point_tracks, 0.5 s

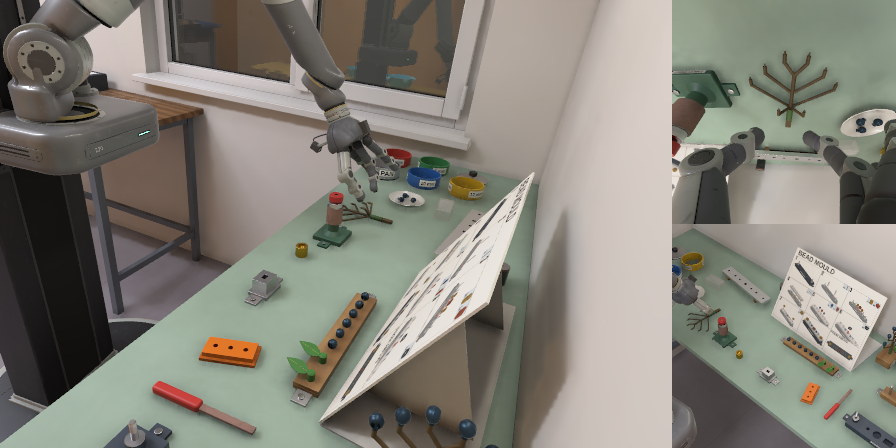R 74 -89 1079, 37 91 17, 49 -35 79, 51, tips 0 -38 176, 30 125 157, 0 36 178, -30 125 157. Camera 494, 9 -88 -46
0: (347.0, 140.6, 1.058)
1: (358.4, 191.0, 1.051)
2: (371.1, 182.6, 1.108)
3: (0.000, -0.038, 0.176)
4: (0.030, 0.125, 0.157)
5: (0.000, 0.036, 0.178)
6: (-0.030, 0.125, 0.157)

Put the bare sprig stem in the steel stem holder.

0: (347.9, 146.5, 1.073)
1: (359.4, 196.2, 1.066)
2: (371.7, 187.6, 1.122)
4: (0.030, 0.124, 0.157)
5: (0.000, 0.036, 0.179)
6: (-0.030, 0.124, 0.157)
